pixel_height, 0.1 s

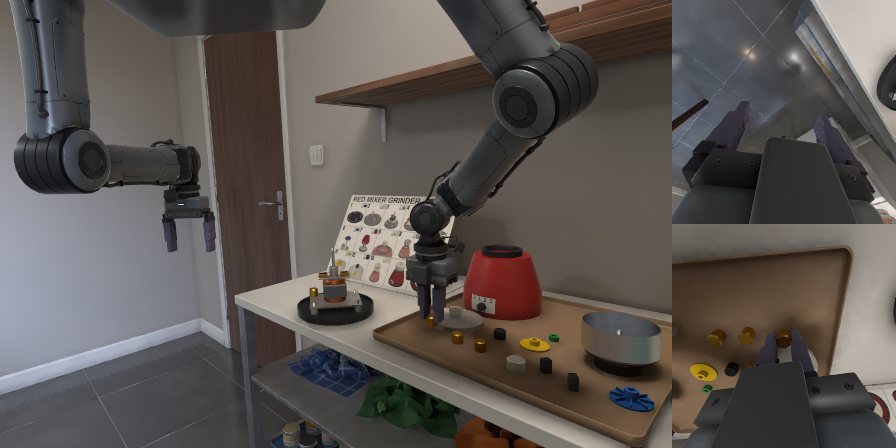R 189 316 799, 1 100 0, -72 0 69, 22. L -367 176 957, 0 100 0, 98 0 -20, 94. Base. Camera 365, -1 14 99, 100 5 0

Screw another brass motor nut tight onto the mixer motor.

R414300071500457500494 L190245189 B500500500
